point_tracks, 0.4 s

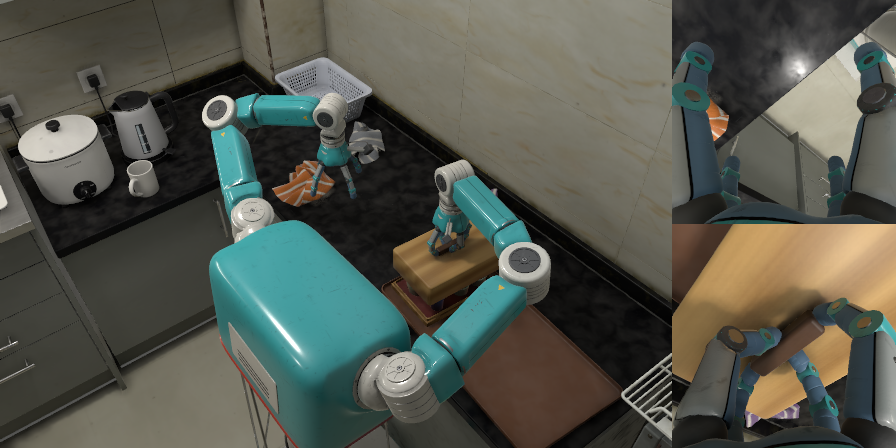R 278 53 1502, 6 72 69, -51 -57 65, 11, tips 0 -12 122, 38 0 122, 0 13 122, -38 0 123. L 1 -113 1596, 7 72 69, 59 53 -61, 126, tips 0 73 123, 73 0 123, 0 -73 123, -73 0 123. Base. Camera 1259, -7 -72 -69
0: (451.0, 208.3, 1.419)
1: (451.8, 248.1, 1.492)
2: (443.9, 240.6, 1.512)
3: (0.000, -0.012, 0.122)
4: (0.038, 0.000, 0.122)
5: (0.000, 0.013, 0.122)
6: (-0.038, 0.000, 0.123)
10: (332.3, 142.6, 1.513)
11: (352.3, 193.8, 1.552)
12: (319.5, 166.4, 1.641)
13: (0.000, 0.073, 0.123)
14: (0.073, 0.000, 0.123)
15: (0.000, -0.073, 0.123)
16: (-0.073, 0.000, 0.123)
base: (0.000, 0.000, 0.000)

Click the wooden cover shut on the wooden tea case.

0: (449.6, 212.9, 1.433)
1: (449.0, 250.7, 1.510)
2: (444.0, 245.8, 1.523)
3: (0.000, 0.017, 0.099)
4: (-0.007, 0.001, 0.098)
5: (0.000, -0.023, 0.091)
6: (0.007, 0.001, 0.099)
10: (332.3, 142.4, 1.512)
11: (352.3, 193.7, 1.551)
12: (319.5, 166.3, 1.640)
